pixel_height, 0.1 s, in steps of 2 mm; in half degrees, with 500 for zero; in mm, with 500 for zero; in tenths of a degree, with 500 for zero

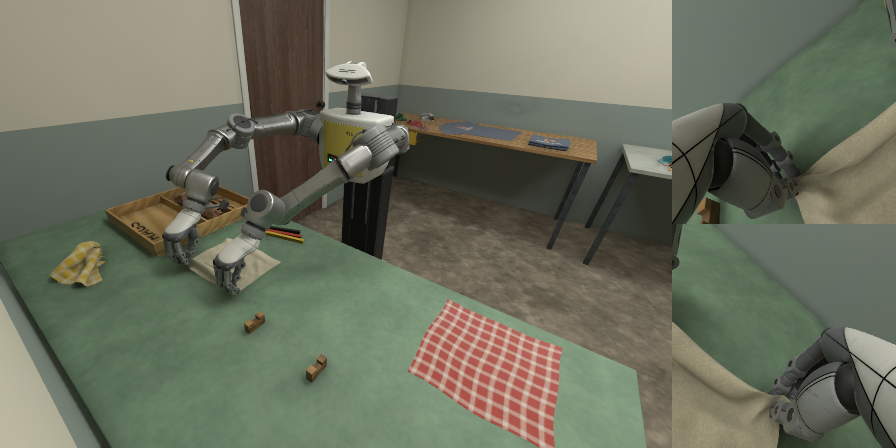R -435 557 738, -4 100 -7, -45 -8 -89, 0, tips 18 47 132, 27 60 136, 7 58 135, -11 52 131. L -266 557 630, -5 100 -6, 63 8 77, 0, tips 18 -46 133, 26 -60 135, 6 -57 134, -11 -53 132. Base. Camera 1410, 1 50 87, 100 -3 0

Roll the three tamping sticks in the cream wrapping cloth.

R187260423500500500500t502524488i495481492m499493496 L232285424501500499501t503475488i496517493m500508496r500500500 B500500500
